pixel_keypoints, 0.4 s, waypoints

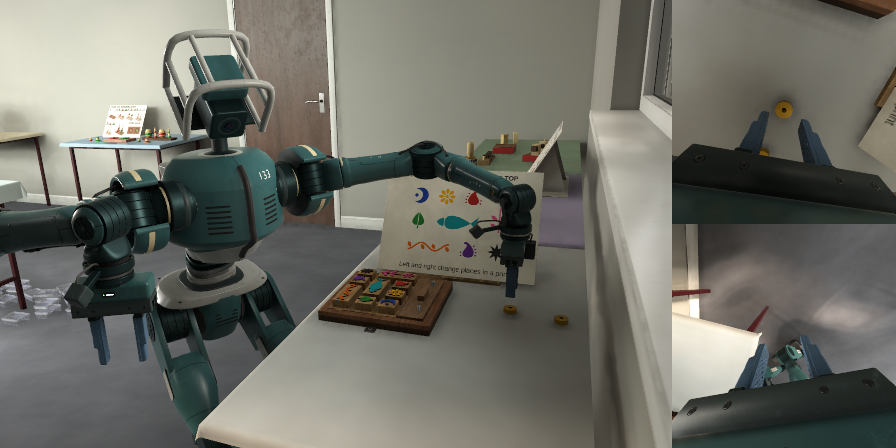R -321 195 836, 4 96 29, -99 7 -10, 46. L 401 145 1260, 3 96 28, 38 -27 88, 42. Base. Camera 580, -4 -96 -29

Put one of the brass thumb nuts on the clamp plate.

L674549511673614510670630511 B500500500
